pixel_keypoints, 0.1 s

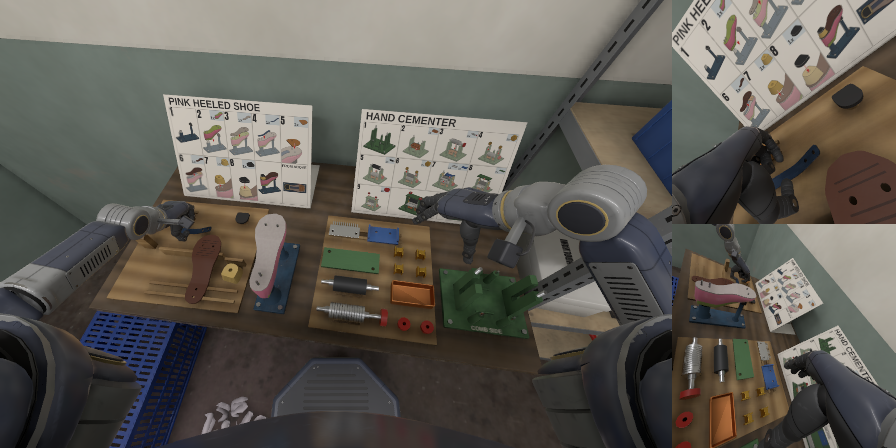R 204 25 515, 0 55 84, -64 -64 42, 96, tips 15 -12 123, 21 106 124, 4 106 125, -13 107 122, -28 104 102. L -428 15 789, -5 55 84, -1 84 -55, 14, tips 17 -27 107, 17 -67 108, 6 -44 74, -10 -40 66, -22 -39 60. Base. Head 0 57. Camera 697, 0 -54 -84

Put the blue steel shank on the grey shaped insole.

R630459500 L339475521354519516359501521t500500500i500500500m500500500r500500500l500500500 B500500500
